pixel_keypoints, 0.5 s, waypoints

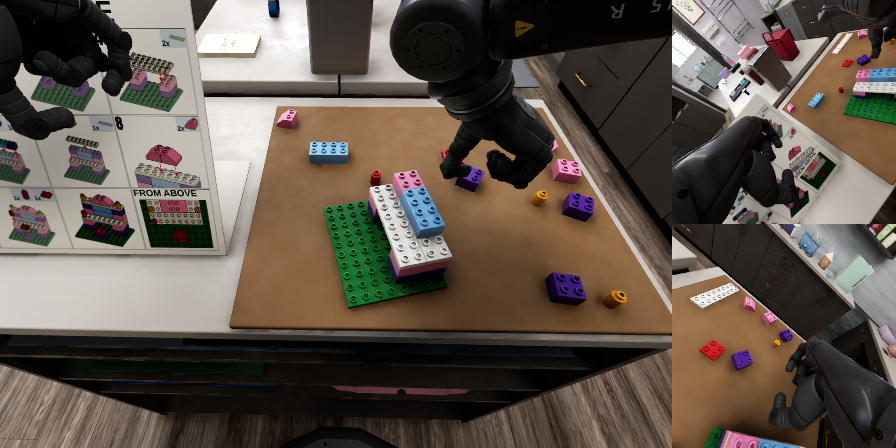R 184 -58 413, -1 59 81, 100 -4 3, 21, tips 17 22 106, 17 72 108, 6 44 73, -10 40 63, -22 39 57. L -209 -97 282, 1 60 80, -37 74 -56, 21, tips 16 -22 107, 17 -72 108, 7 -44 74, -10 -41 66, -21 -39 59. Base. Head 2 42. Camera 387, -1 -60 -80

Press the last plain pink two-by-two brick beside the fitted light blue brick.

R785285742719393697744401679t500501500i500500500m500500501r500500503l500500502 L140101499238354495279311504t501500500i500500500m500500500r500500500l500500500 B500500500 E500500
